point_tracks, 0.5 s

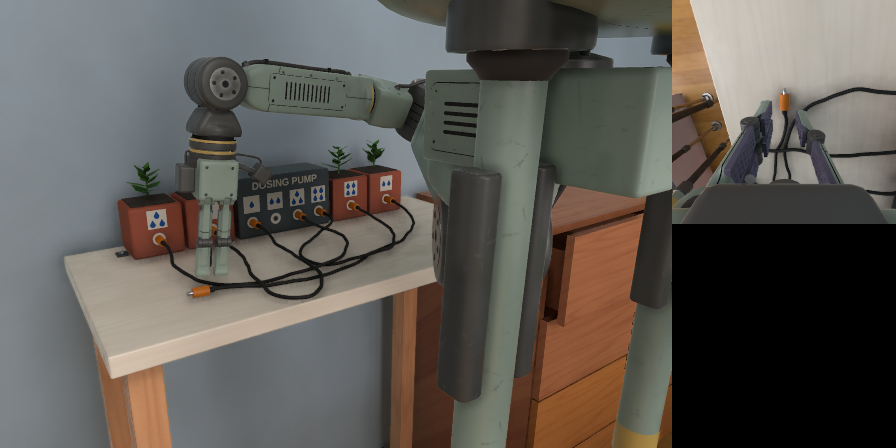R -184 50 750, -10 97 23, -45 -25 86, 29. Base. Camera 315, -1 -96 -28
0: (210.7, 175.4, 0.722)
1: (211.5, 263.2, 0.729)
2: (203.4, 252.6, 0.771)
base: (0.000, 0.000, 0.000)

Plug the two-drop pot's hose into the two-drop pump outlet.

0: (212.8, 193.0, 0.728)
1: (213.2, 279.2, 0.737)
2: (205.7, 269.2, 0.775)
